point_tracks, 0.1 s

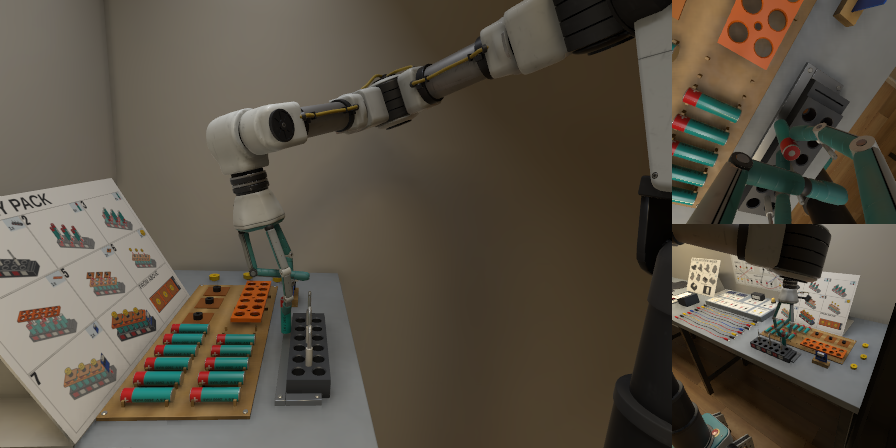R -95 140 645, 21 95 21, 98 -22 3, 42, tips 0 53 154, 13 5 202, -14 6 202. Base. Camera 351, 5 -98 -21
0: (263.9, 238.2, 0.619)
1: (263.5, 306.7, 0.644)
2: (298.2, 298.8, 0.646)
3: (0.000, 0.053, 0.154)
4: (0.013, 0.005, 0.202)
5: (-0.014, 0.006, 0.202)
base: (0.000, 0.000, 0.000)

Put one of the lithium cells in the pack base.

0: (268.7, 222.0, 0.614)
1: (273.2, 290.6, 0.639)
2: (299.7, 284.6, 0.639)
4: (0.007, 0.004, 0.200)
5: (-0.007, 0.005, 0.200)
